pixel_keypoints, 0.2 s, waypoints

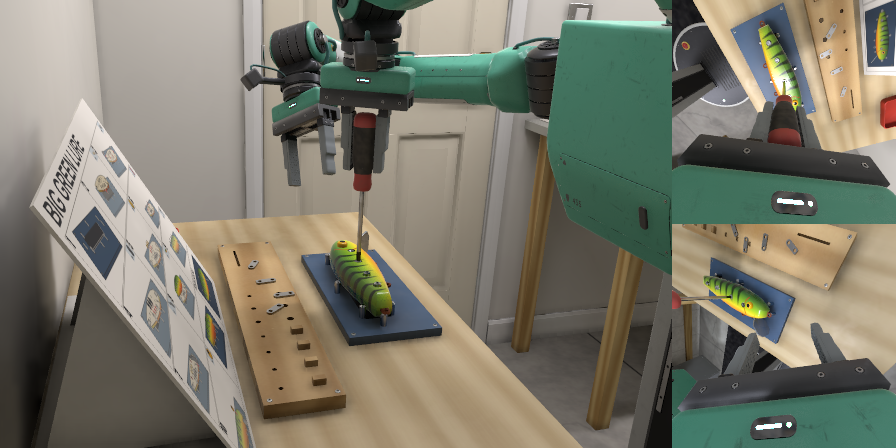R -39 -80 1027, 11 98 -15, -70 18 69, 70. L 36 -81 850, -4 94 35, -96 -13 25, 29. Base. Camera 387, 3 -94 -34

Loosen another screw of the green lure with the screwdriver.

R467313500494412499456432500 L531258499513395500541402495 B500501500
